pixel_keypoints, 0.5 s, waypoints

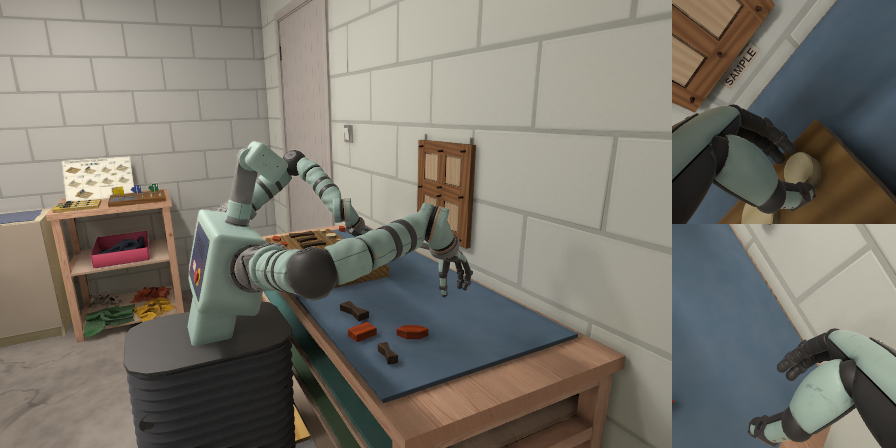R 274 150 1000, 5 97 23, 78 -18 60, 50, tips 13 8 104, 17 70 106, 4 71 105. L 121 114 1440, 3 96 29, -92 14 -36, 32, tips 14 -16 104, 19 -61 105, 4 -61 104. Base. Camera 568, -3 -96 -27

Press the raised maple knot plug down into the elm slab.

R616521500607599502623589498t500500500i500500500 L530496495524549495535546492t499499500i499500500m500501500 B500500500
